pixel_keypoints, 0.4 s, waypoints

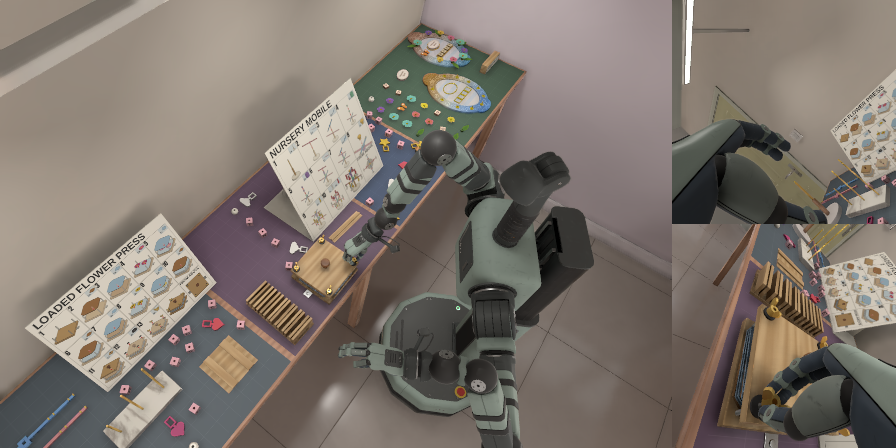R 61 117 1491, -4 53 85, -92 32 -24, 9, tips 13 28 105, 20 49 105, 5 49 105, -8 35 50. L 41 301 1022, -73 29 62, 67 46 58, 63, tips 12 -1 105, 20 -77 105, 5 -77 106, -8 -34 55. Base. Camera 1407, 4 -53 -84

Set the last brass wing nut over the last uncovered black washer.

R519525506519551505514553506t500506498i500497499m500496498r500500500 L560687500529705502504687498t500500500i500500500m500500500r500500500 B500500500
